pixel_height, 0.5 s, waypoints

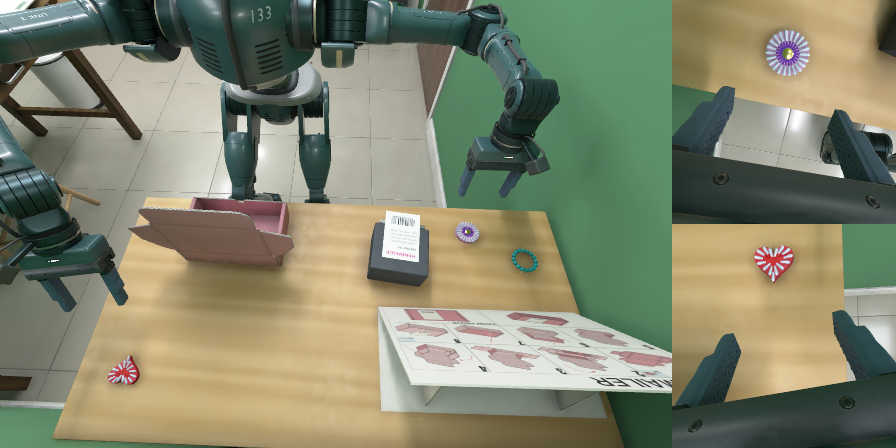R -423 547 140, 6 86 -51, -99 0 -13, 79. L 327 549 382, 0 98 -21, -100 1 3, 80. Base. Camera 670, 1 88 48, 100 -1 0

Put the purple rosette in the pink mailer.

R111370046497494501500 L472223044500500500500 B500500500
